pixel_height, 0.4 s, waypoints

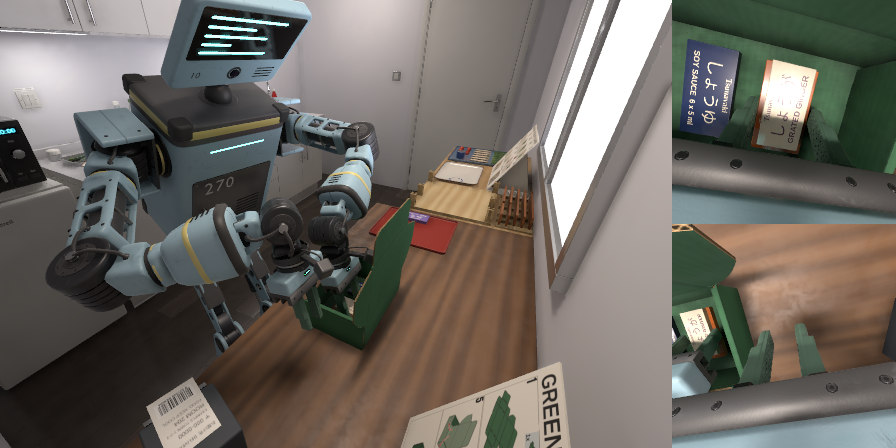R -46 449 425, 23 96 -13, -50 0 -86, 26. L 42 553 566, 28 95 -16, -51 1 -86, 56. Base. Camera 586, 0 49 87, 100 0 0

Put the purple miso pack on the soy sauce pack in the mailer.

R310316137 L353283094505500508515 B500500500
